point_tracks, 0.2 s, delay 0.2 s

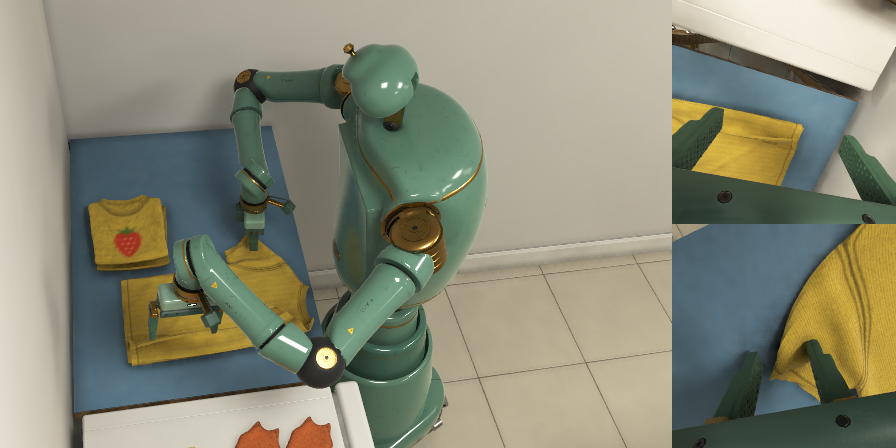R -206 36 2113, -8 67 73, 8 74 -67, 43. L -298 207 1655, -23 70 68, -92 7 -38, 110. Base. Camera 1620, 10 -67 -73
0: (253.2, 204.2, 2.025)
1: (252.4, 227.9, 2.135)
2: (252.8, 246.9, 2.092)
10: (189.4, 289.1, 1.574)
11: (149.2, 332.3, 1.631)
12: (215.1, 324.8, 1.680)
base: (0.000, 0.000, 0.000)

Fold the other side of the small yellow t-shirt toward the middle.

0: (253.2, 206.3, 2.031)
1: (252.3, 229.9, 2.140)
2: (252.7, 248.8, 2.097)
10: (189.5, 289.1, 1.574)
11: (149.2, 332.4, 1.631)
12: (215.1, 324.9, 1.680)
